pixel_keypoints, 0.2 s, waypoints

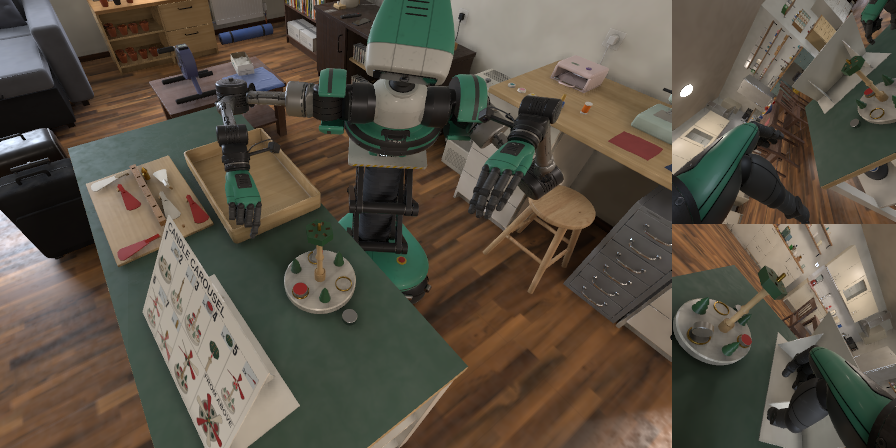R -218 5 894, -17 83 52, 48 53 -70, 32, tips 15 15 125, 15 79 126, 7 43 75, -10 40 66, -21 39 60. L 318 -42 755, -11 92 39, 69 -21 69, 96, tips 15 12 123, 21 -106 124, 4 -106 125, -13 -107 122, -28 -104 102. Base. Camera 834, 2 -67 -74

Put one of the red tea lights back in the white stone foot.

R433446513433496526435515523t500500500i500500500m500500500r500500500l500500500 L665385500i500500500m500500500 B500500500
